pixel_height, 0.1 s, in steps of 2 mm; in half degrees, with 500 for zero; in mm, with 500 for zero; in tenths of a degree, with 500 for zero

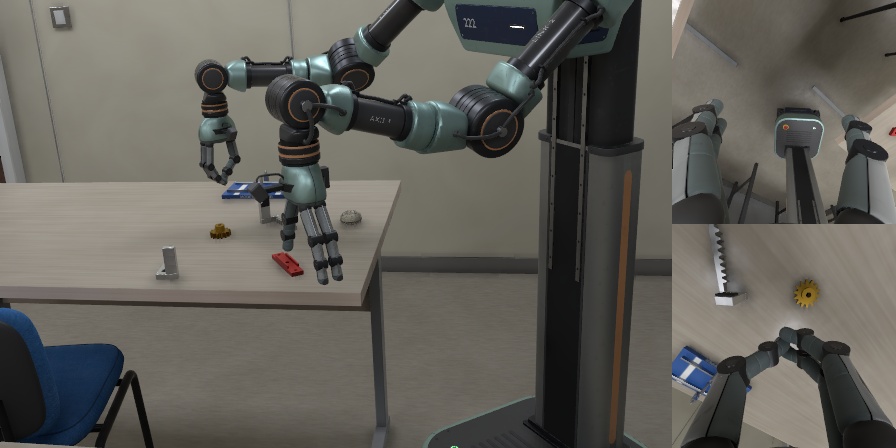R -293 495 1762, 0 100 1, -79 0 -62, 0, tips 0 -2 143, 12 3 145, -12 3 145. L -69 439 1101, 0 100 0, -46 0 89, 126, tips 0 75 145, 12 -74 147, -12 -74 147. Base. Camera 1366, -2 33 94, 100 6 0

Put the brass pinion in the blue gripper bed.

R221184429500499500509t500481502i500516501m500517501 L306257463500500500500i500500500m500500500 B500500500
